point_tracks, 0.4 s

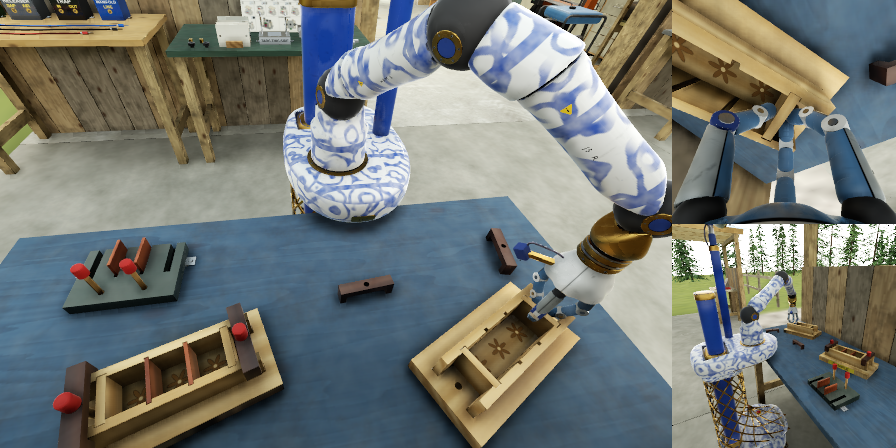R 378 158 553, -8 71 70, 83 -35 44, 10, tips 0 -19 147, 8 7 144, -7 7 143. Base. Camera 570, 4 -69 -72
0: (583.1, 269.9, 0.469)
1: (535.7, 312.7, 0.546)
2: (544.3, 304.9, 0.560)
3: (0.000, -0.019, 0.147)
4: (0.008, 0.007, 0.144)
5: (-0.007, 0.007, 0.143)
base: (0.000, 0.000, 0.000)

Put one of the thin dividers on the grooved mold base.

0: (584.6, 268.6, 0.466)
1: (534.2, 314.0, 0.540)
2: (547.8, 301.8, 0.561)
3: (0.000, -0.024, 0.147)
4: (0.020, 0.012, 0.146)
5: (-0.017, 0.011, 0.146)
